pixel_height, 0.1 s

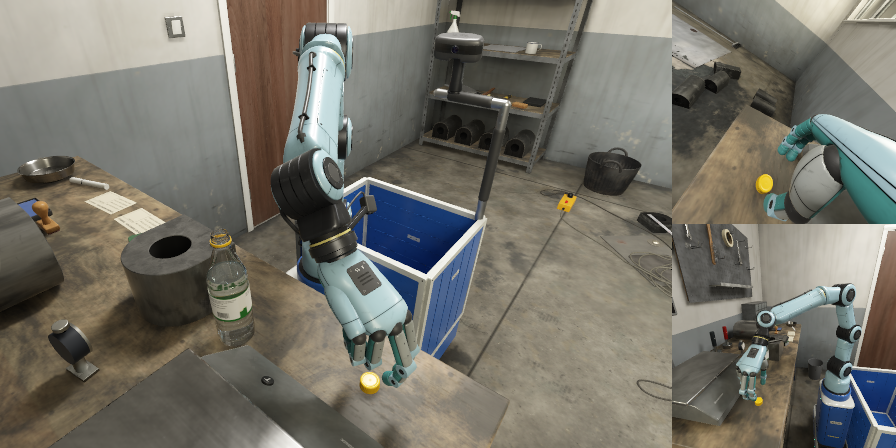R 60 457 379, 0 100 0, 66 0 -75, 60, tips 18 17 148, 28 95 149, 7 94 149, -12 48 78, -25 47 71. Camera 532, 1 53 85, 100 -1 0

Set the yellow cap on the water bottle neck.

R372356065500500500500t500500499i500499500m500500500r500500500l501500500
